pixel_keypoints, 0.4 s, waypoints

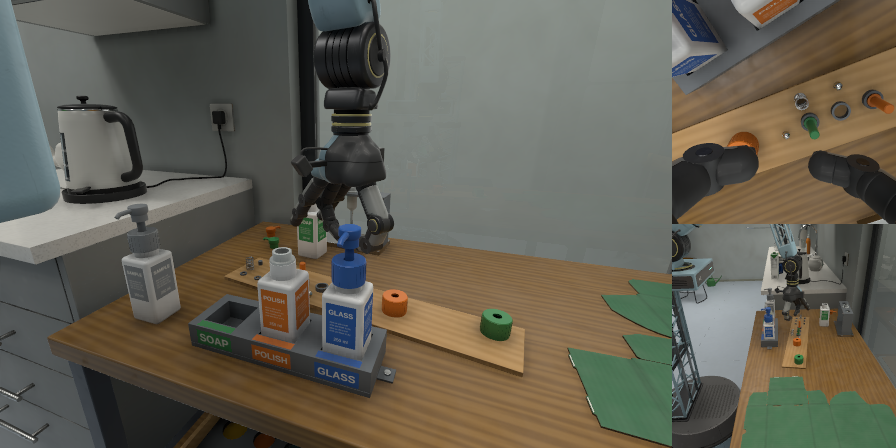R 22 31 554, 0 95 33, -59 -26 76, 36, tips 0 -31 158, 30 124 157, 0 28 160, -30 124 157. Base. Camera 339, 0 -95 -32

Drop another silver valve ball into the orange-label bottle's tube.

R526468579528576564521554583t500500500i500500500m500500500r500500499 B500500500
